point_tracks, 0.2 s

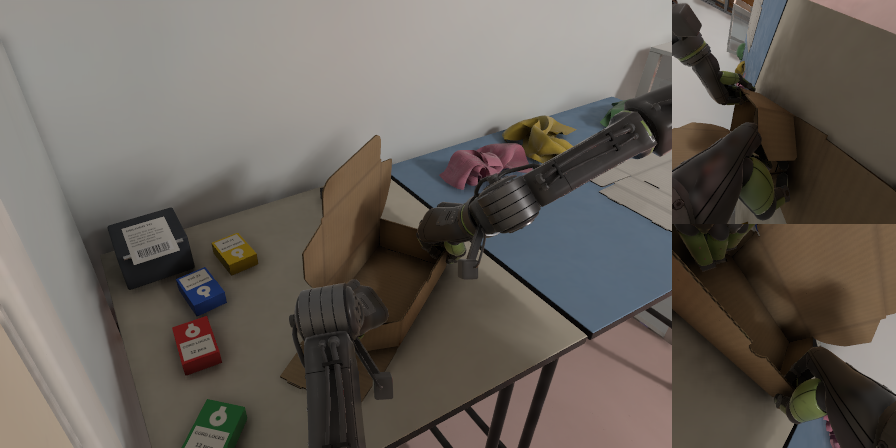R 189 58 905, 25 53 81, -84 -29 46, 0, tips 14 38 123, 17 50 122, 6 45 62, -10 43 55, -22 42 51. L 17 174 806, -32 50 80, -75 38 -54, 0, tips 10 -33 109, 20 -46 105, 6 -46 63, -10 -44 54, -22 -42 50. Base. Camera 616, -3 -81 -59
0: (436.8, 219.4, 0.808)
1: (448.5, 258.3, 0.901)
2: (437.8, 254.6, 0.910)
3: (0.014, 0.038, 0.123)
4: (0.017, 0.050, 0.122)
5: (0.006, 0.045, 0.062)
6: (-0.010, 0.043, 0.055)
7: (-0.022, 0.042, 0.051)
10: (375.0, 306.3, 0.709)
11: (340.8, 338.2, 0.800)
12: (350.4, 331.8, 0.811)
13: (0.010, -0.033, 0.109)
14: (0.020, -0.046, 0.105)
15: (0.006, -0.046, 0.063)
16: (-0.010, -0.044, 0.054)
17: (-0.022, -0.042, 0.050)
base: (0.000, 0.000, 0.000)

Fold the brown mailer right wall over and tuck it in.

0: (436.0, 230.1, 0.821)
1: (447.3, 267.0, 0.914)
2: (436.7, 263.2, 0.923)
3: (0.017, 0.058, 0.116)
4: (0.019, 0.040, 0.117)
5: (0.006, 0.045, 0.063)
6: (-0.010, 0.044, 0.055)
7: (-0.021, 0.041, 0.052)
10: (372.6, 314.9, 0.719)
11: (341.6, 347.4, 0.809)
12: (351.0, 340.9, 0.820)
13: (0.020, -0.055, 0.094)
14: (0.023, -0.034, 0.096)
15: (0.006, -0.045, 0.063)
16: (-0.010, -0.043, 0.055)
17: (-0.021, -0.041, 0.051)
